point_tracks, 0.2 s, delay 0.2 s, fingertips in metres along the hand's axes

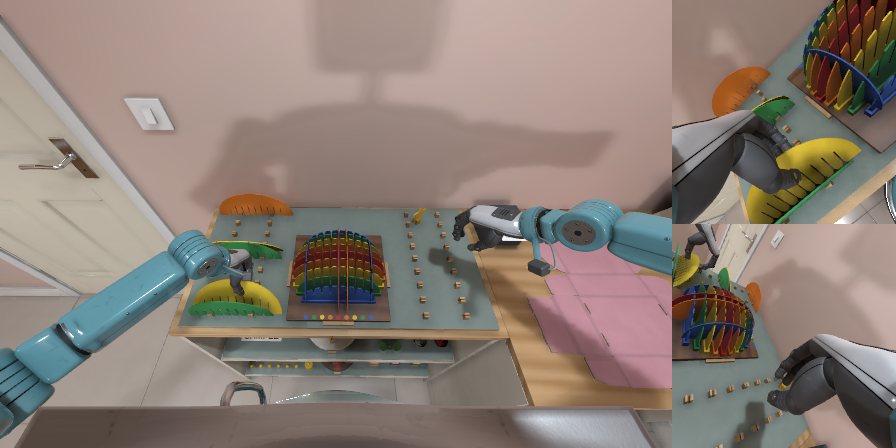R 297 38 617, -9 52 85, -63 -69 36, 20, tips 15 30 124, 21 64 125, 4 64 125. L -231 153 679, -1 81 58, -4 58 -81, 26, tips 15 -27 124, 22 -67 125, 4 -68 125. Base. Head 0 52. Camera 726, 0 -61 -79
0: (496.7, 210.2, 0.516)
1: (472.2, 246.0, 0.610)
2: (458.3, 233.6, 0.625)
3 thumb: (0.015, 0.030, 0.124)
4 index: (0.021, 0.064, 0.125)
5 middle: (0.004, 0.064, 0.125)
10: (232.6, 247.4, 0.609)
11: (239.8, 291.0, 0.660)
12: (245.6, 277.1, 0.697)
13 thumb: (0.015, -0.027, 0.124)
14 index: (0.022, -0.067, 0.125)
15 middle: (0.004, -0.068, 0.125)
base: (0.000, 0.000, 0.000)
head: (-0.001, 0.908)

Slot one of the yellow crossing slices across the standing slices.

0: (496.7, 210.2, 0.516)
1: (472.3, 246.0, 0.610)
2: (458.4, 233.6, 0.625)
3 thumb: (0.015, 0.029, 0.124)
10: (221.6, 245.9, 0.610)
11: (229.6, 290.1, 0.659)
12: (235.6, 276.5, 0.697)
15 middle: (0.004, -0.067, 0.125)
head: (-0.003, 0.907)
